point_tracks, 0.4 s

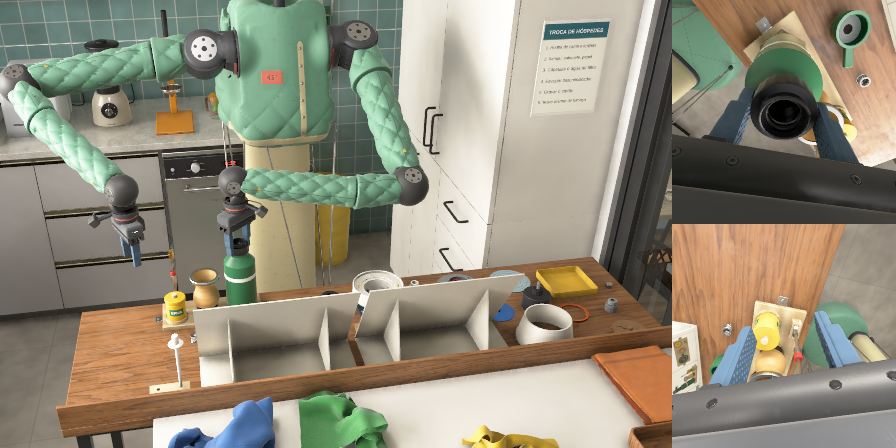R -575 93 2011, 0 87 48, -60 -39 70, 60. L -284 66 2075, -1 88 48, -58 38 -72, 59. Base. Camera 2081, 1 -88 -48
0: (125.3, 218.6, 1.953)
1: (137.0, 262.0, 1.983)
2: (125.4, 250.0, 2.039)
10: (235.2, 209.0, 2.017)
11: (228.2, 251.2, 2.046)
12: (246.5, 240.3, 2.103)
base: (0.000, 0.000, 0.000)

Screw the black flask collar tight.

0: (125.2, 218.5, 1.953)
1: (137.0, 261.9, 1.983)
2: (125.4, 250.0, 2.039)
10: (235.3, 208.9, 2.017)
11: (225.9, 246.5, 2.068)
12: (249.2, 244.4, 2.080)
